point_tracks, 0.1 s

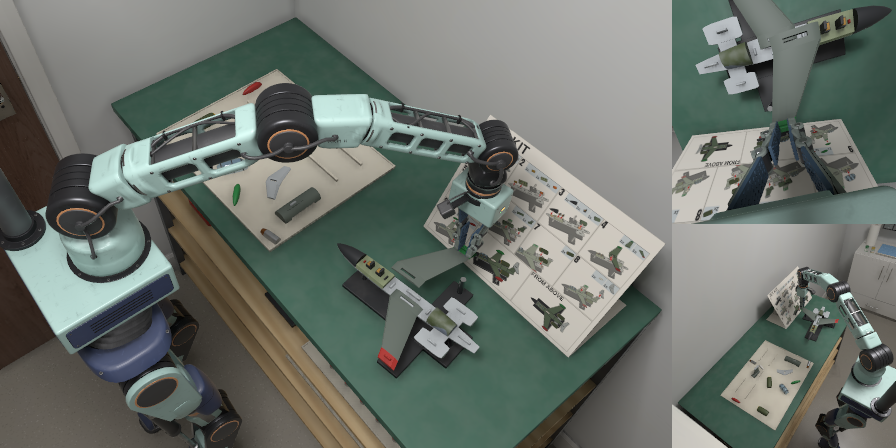R 261 40 1300, 0 60 80, -73 -54 41, 15. Base. Camera 1203, 0 -60 -80
0: (476.1, 205.8, 1.205)
1: (472.8, 248.1, 1.293)
2: (458.4, 238.3, 1.308)
base: (0.000, 0.000, 0.000)

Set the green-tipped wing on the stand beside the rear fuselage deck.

0: (475.9, 205.4, 1.205)
1: (472.1, 247.4, 1.294)
2: (458.7, 238.2, 1.307)
base: (0.000, -0.020, 0.000)
